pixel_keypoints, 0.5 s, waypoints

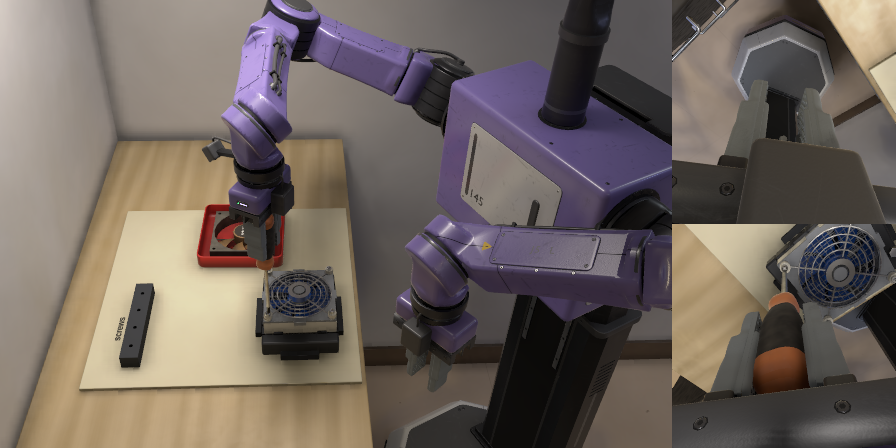R -108 29 1085, -2 77 63, 43 -56 70, 30. L 121 196 965, -2 77 64, -68 -48 55, 26. Camera 948, 2 -77 -64

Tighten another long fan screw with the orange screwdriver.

R424437505425546507431520503 L599625500576703500602734500
